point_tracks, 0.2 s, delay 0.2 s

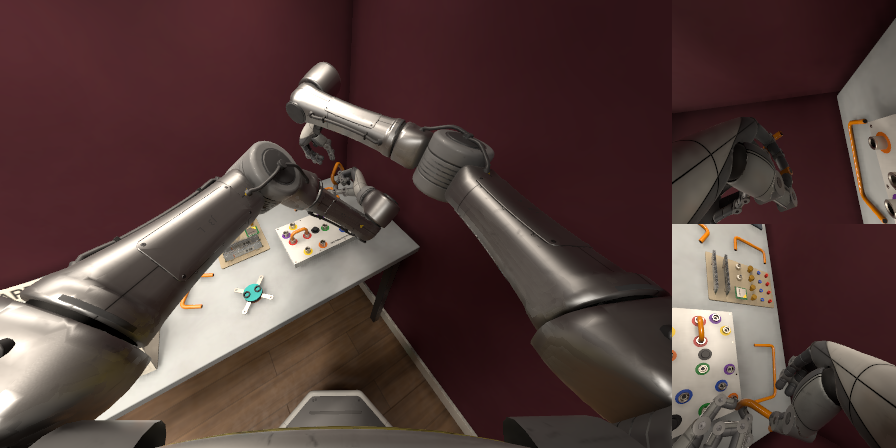R -34 -214 726, 47 46 75, -84 -4 55, 29, tips 15 28 134, 26 73 135, 7 74 135, -11 44 71. L -4 -137 781, -84 -4 55, -28 89 -36, 0, tips 18 -41 122, 20 -62 123, 7 -48 68, -11 -46 60. Base. Camera 1457, 0 -68 -74
0: (303.1, 128.0, 0.636)
1: (330.7, 155.9, 0.713)
2: (318.4, 157.8, 0.740)
3: (0.015, 0.028, 0.134)
4: (0.026, 0.073, 0.135)
5: (0.007, 0.074, 0.135)
6: (-0.011, 0.044, 0.071)
10: (365.0, 181.5, 0.716)
11: (332.9, 186.0, 0.778)
12: (334.5, 181.3, 0.785)
13: (0.018, -0.041, 0.122)
14: (0.020, -0.062, 0.123)
15: (0.007, -0.048, 0.068)
16: (-0.011, -0.046, 0.060)
base: (0.000, 0.000, 0.000)

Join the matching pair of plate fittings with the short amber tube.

0: (305.7, 130.1, 0.656)
1: (332.7, 158.1, 0.728)
2: (320.6, 160.9, 0.754)
10: (365.1, 181.5, 0.715)
11: (333.0, 186.0, 0.778)
12: (334.6, 181.3, 0.785)
13: (0.019, -0.052, 0.118)
14: (0.021, -0.052, 0.118)
